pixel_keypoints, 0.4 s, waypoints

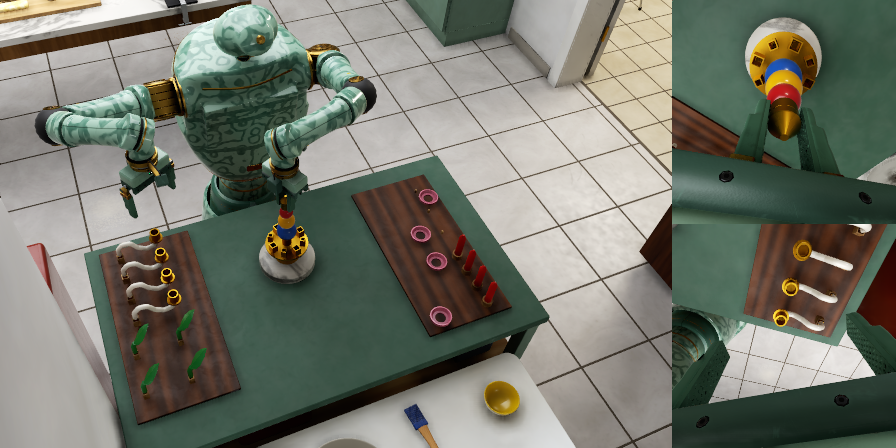R -440 -63 1576, -5 63 77, -61 60 -52, 110. L -126 -53 1652, -4 62 78, 75 53 -39, 26. Base. Camera 1509, 4 -63 -78

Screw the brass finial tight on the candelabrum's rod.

R308407500 L448418501449471502450462499 B500500500
